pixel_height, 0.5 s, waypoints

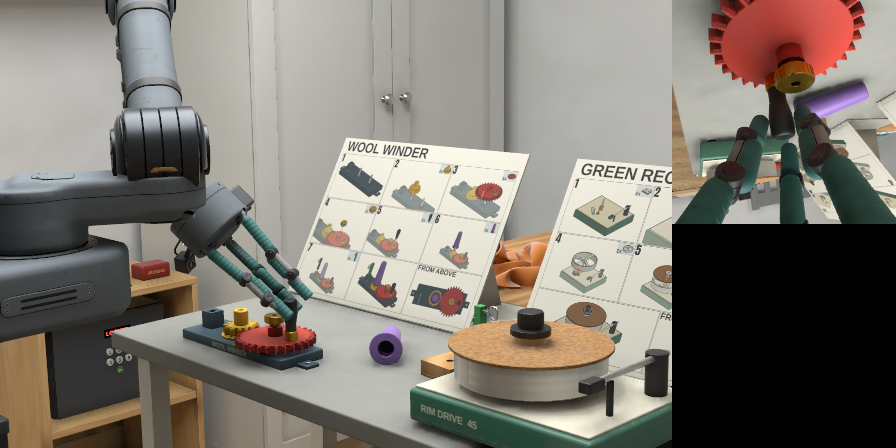R -70 393 1537, 70 68 -21, -7 36 93, 29. Base. Camera 482, 0 18 98, 100 2 0

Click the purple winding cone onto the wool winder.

R291297095500500500511 B500500500
